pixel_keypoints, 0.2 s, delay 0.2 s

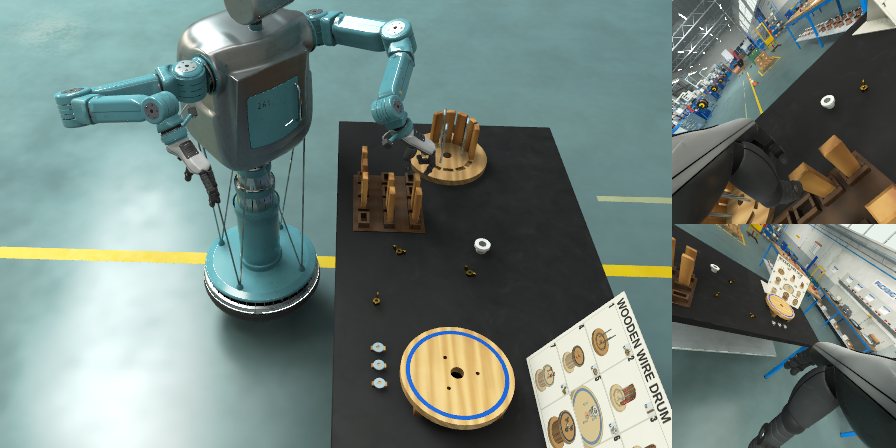R -337 -89 1600, -2 72 69, 69 51 -51, 96, tips 15 -12 123, 21 106 124, 4 106 125. L 237 -152 1828, -2 72 70, -100 -3 -1, 17, tips 15 -24 124, 15 -69 126, 6 -44 74. Base. Camera 2157, 2 -72 -69

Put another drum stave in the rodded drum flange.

R359389500 L585381509572430508587431508t500500500i500501500m500500500 B500500500
